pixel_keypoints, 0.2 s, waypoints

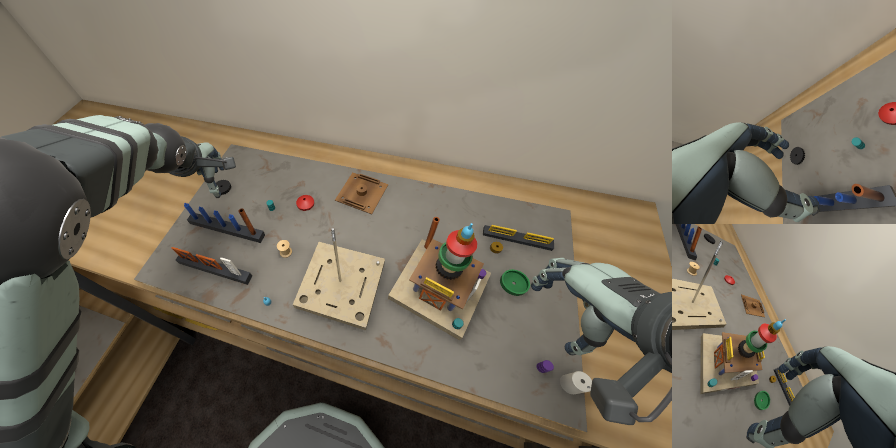R 267 108 378, 6 55 83, -8 -83 55, 65, tips 13 1 104, 19 77 105, 5 79 105, -9 34 56. L -247 -92 653, 7 55 83, 17 81 -56, 60, tips 13 -4 105, 20 -78 105, 5 -74 105, -9 -34 56. Base. Camera 675, -7 -55 -83

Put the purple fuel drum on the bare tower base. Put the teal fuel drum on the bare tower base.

R816607542758707539726613523t500505500i500495500m500495500r500500500 L368364530393449530391412522t500497500i500503500m500503500r500501500
